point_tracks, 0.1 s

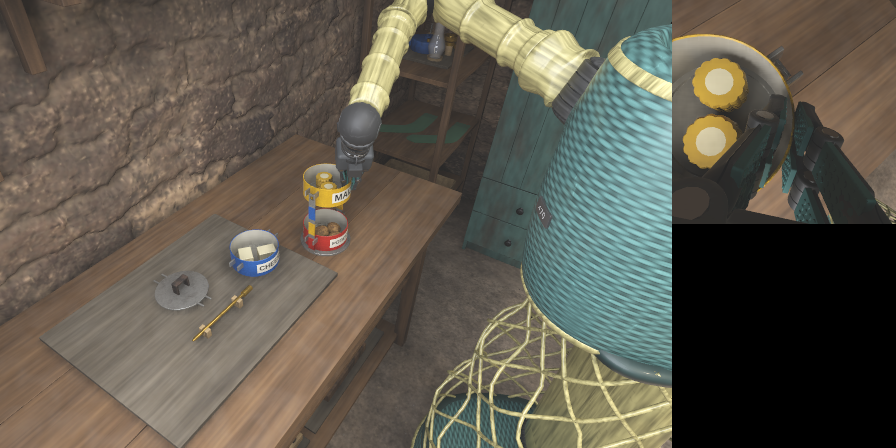R 33 -114 1126, -7 38 92, 100 -2 8, 9. Base. Camera 824, 4 -77 -63
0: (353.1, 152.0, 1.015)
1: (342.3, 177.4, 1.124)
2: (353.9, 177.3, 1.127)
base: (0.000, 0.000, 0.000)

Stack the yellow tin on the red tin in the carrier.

0: (352.9, 157.5, 1.023)
1: (343.8, 182.1, 1.133)
2: (351.7, 182.0, 1.135)
